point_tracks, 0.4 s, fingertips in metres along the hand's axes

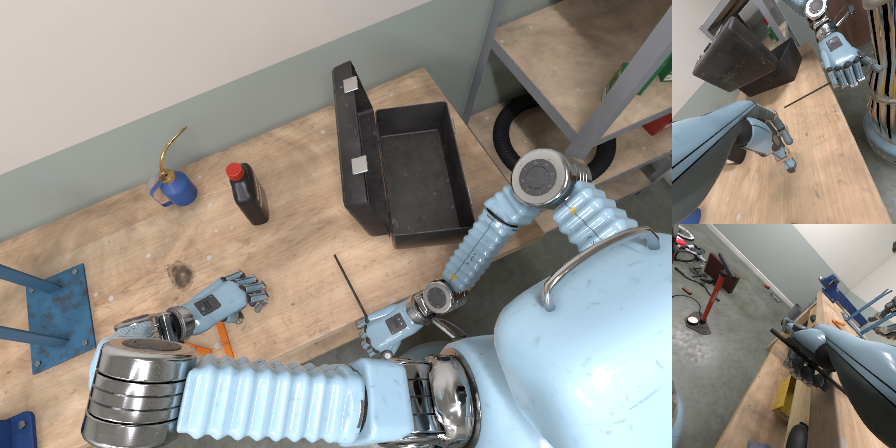R 109 286 957, 15 33 93, -89 45 -2, 0, tips 62 135 67, 24 77 76, 5 77 79, -12 72 75, -31 77 78. L -195 193 871, 2 48 88, -73 60 -32, 28, tips 16 -67 127, 25 -111 127, 7 -111 128, -11 -112 122, -28 -115 106. Camera 1832, -11 -40 -91
0: (378.1, 339.1, 0.845)
1: (384.1, 340.1, 0.957)
2: (376.7, 343.9, 0.957)
3 thumb: (0.062, 0.135, 0.067)
4 index: (0.024, 0.077, 0.076)
5 middle: (0.005, 0.077, 0.079)
6 ring: (-0.012, 0.072, 0.075)
7 little: (-0.031, 0.077, 0.078)
10: (232.3, 293.4, 0.766)
11: (236.7, 318.7, 0.863)
12: (254.5, 303.9, 0.878)
13 thumb: (0.016, -0.067, 0.127)
14 index: (0.025, -0.111, 0.127)
15 middle: (0.007, -0.111, 0.128)
16 ring: (-0.011, -0.112, 0.122)
17 little: (-0.028, -0.115, 0.106)

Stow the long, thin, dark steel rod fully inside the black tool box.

0: (377.8, 339.6, 0.846)
1: (383.9, 340.5, 0.958)
2: (376.3, 344.3, 0.958)
3 thumb: (0.057, 0.137, 0.065)
4 index: (0.024, 0.076, 0.073)
5 middle: (0.005, 0.077, 0.077)
6 ring: (-0.012, 0.071, 0.073)
10: (232.4, 293.4, 0.766)
11: (236.8, 318.7, 0.863)
12: (254.5, 303.9, 0.878)
15 middle: (0.006, -0.112, 0.128)
